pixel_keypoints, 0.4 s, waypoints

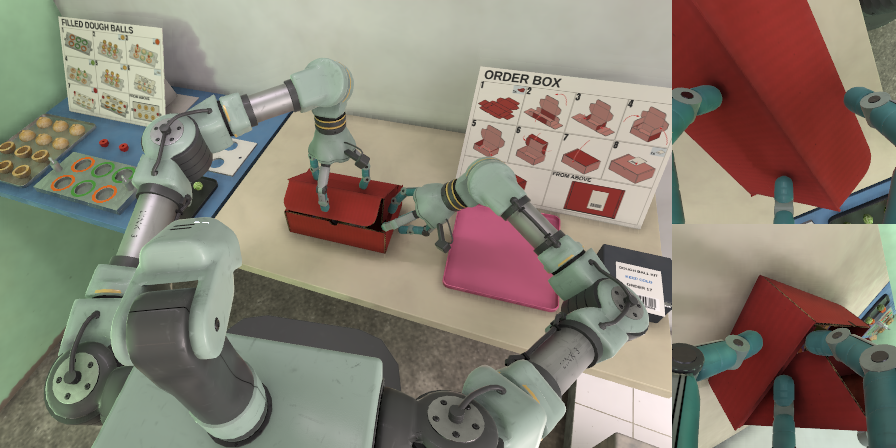R 131 -6 933, -62 30 72, -71 -60 -36, 40, tips 0 -28 146, 24 14 147, -24 14 146. L -2 -79 910, 5 71 70, -34 67 -66, 104, tips 0 59 147, 53 -30 147, -52 -30 147. Base. Camera 1593, -8 -65 -76

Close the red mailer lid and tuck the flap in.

R599474514565512510552494518t500500500i498482496m498486498 L496374510492465524507423501t500492500i485508500m515509500 B500500500
